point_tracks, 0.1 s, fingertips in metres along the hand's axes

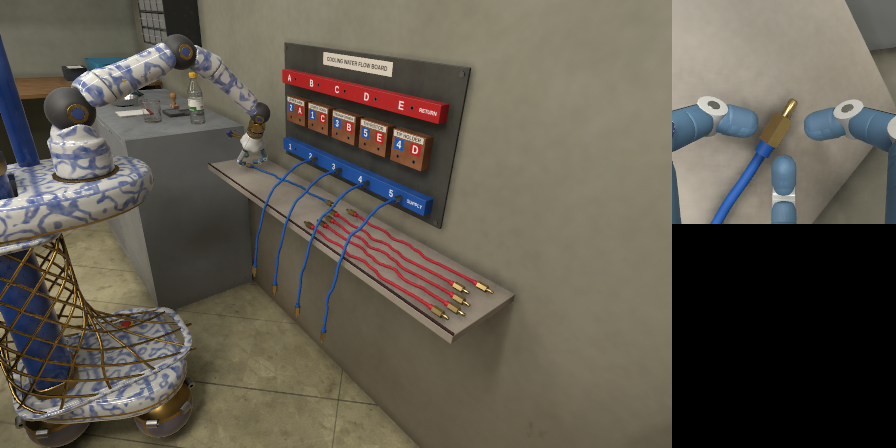R -352 -252 1601, -33 55 76, 53 -56 64, 34, tips 0 -27 133, 20 12 133, -21 12 133. Base. Camera 1314, 4 -89 -46
0: (252.4, 138.7, 1.509)
1: (242.8, 163.3, 1.584)
2: (251.7, 157.1, 1.618)
3 thumb: (0.000, -0.027, 0.133)
4 index: (0.020, 0.012, 0.133)
5 middle: (-0.021, 0.012, 0.133)
base: (0.000, 0.000, 0.000)

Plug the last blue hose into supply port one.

0: (255.0, 140.0, 1.513)
1: (245.2, 164.6, 1.585)
2: (251.9, 158.7, 1.617)
3 thumb: (0.000, -0.023, 0.133)
4 index: (0.019, 0.010, 0.133)
5 middle: (-0.018, 0.010, 0.132)
